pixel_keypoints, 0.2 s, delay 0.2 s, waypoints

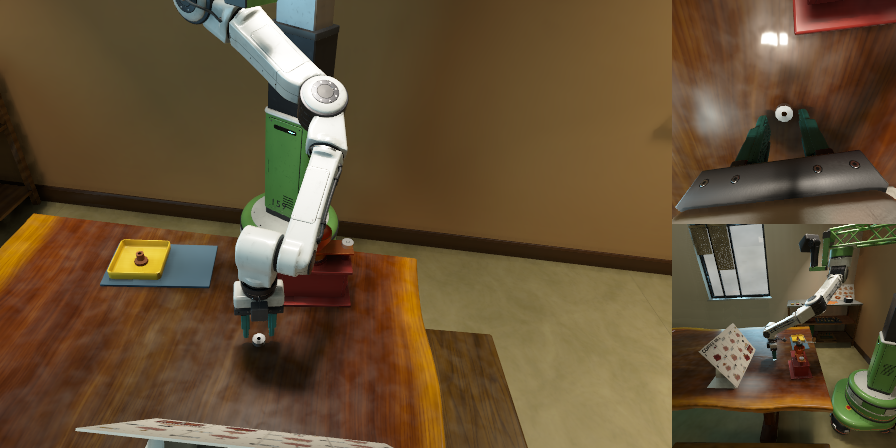R -163 220 918, -11 78 61, 98 -1 19, 41. Base. Camera 800, 11 -78 -61

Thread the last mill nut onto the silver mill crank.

R423598504408657504437655503 B500500500
